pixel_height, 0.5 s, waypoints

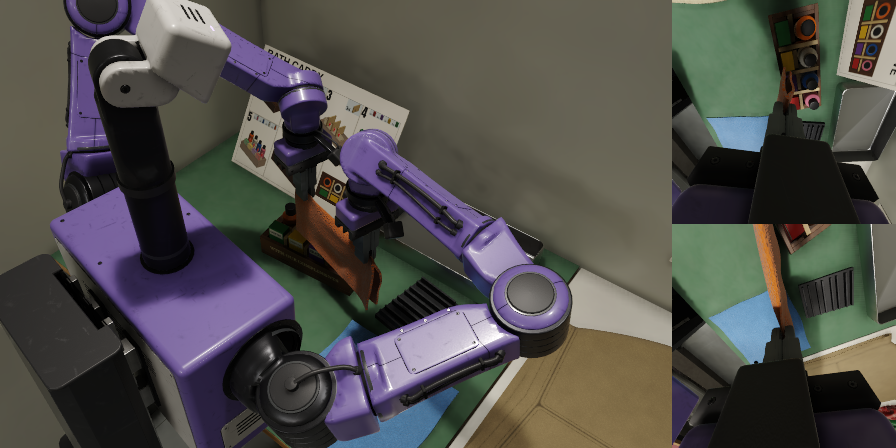R 48 830 772, 0 100 0, 82 0 57, 5. L -60 829 929, 0 100 0, 82 0 58, 5. Base. Camera 1062, 0 70 71, 100 0 0

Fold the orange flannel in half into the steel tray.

R393242231500500499499 L326186233500499499498 B500500500
